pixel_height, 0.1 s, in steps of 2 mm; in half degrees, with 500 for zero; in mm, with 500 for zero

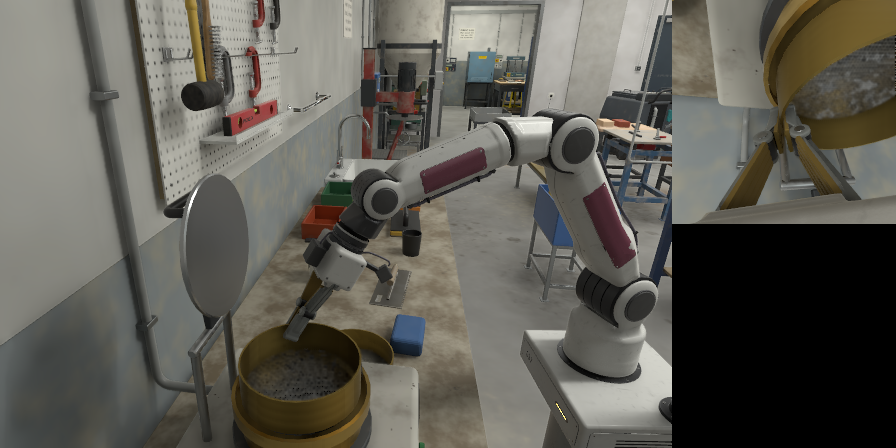R -76 458 653, -51 85 -14, 27 1 -96, 2. Camera 1540, 0 37 93, 100 0 0

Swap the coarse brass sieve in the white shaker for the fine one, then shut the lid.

R292331538499500500498
